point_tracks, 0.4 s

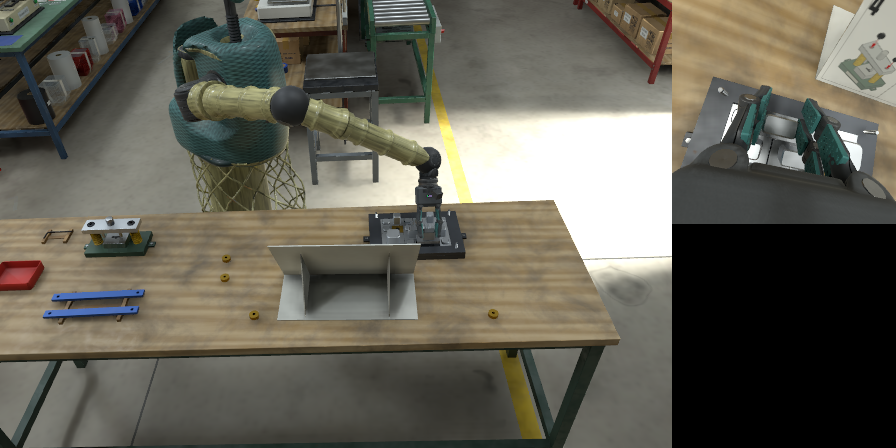R 303 24 1797, 4 99 11, -100 3 4, 42. Base. Camera 1276, -5 -77 -64
0: (427.4, 193.7, 1.784)
1: (437.7, 230.2, 1.796)
2: (418.4, 230.8, 1.798)
base: (0.000, 0.000, 0.000)

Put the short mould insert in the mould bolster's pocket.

0: (427.3, 194.8, 1.786)
1: (436.2, 231.2, 1.799)
2: (419.9, 231.8, 1.801)
